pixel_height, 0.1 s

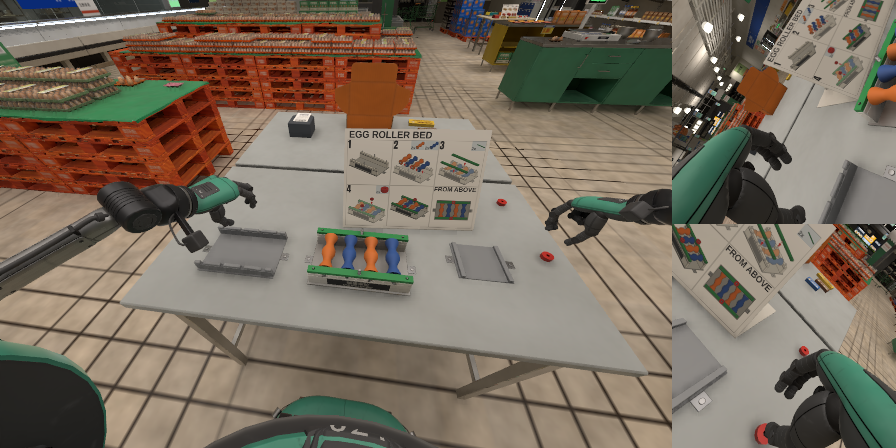R 563 425 375, -2 100 1, -16 -2 99, 34, tips 15 22 125, 23 71 126, 7 72 126, -10 40 66, -22 39 59. L -237 368 400, -2 91 42, -61 32 -72, 49, tips 15 -15 124, 24 -78 125, 6 -79 125, -10 -41 66, -21 -39 60. Base. Camera 541, -1 72 70, 100 1 0

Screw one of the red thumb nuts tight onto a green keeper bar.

R562239084498496498501t500499500i500500500m500500500r500500500l500500500 L239211173500500500501t500500500i500501500m500500500r500500500l500500499 B500500500
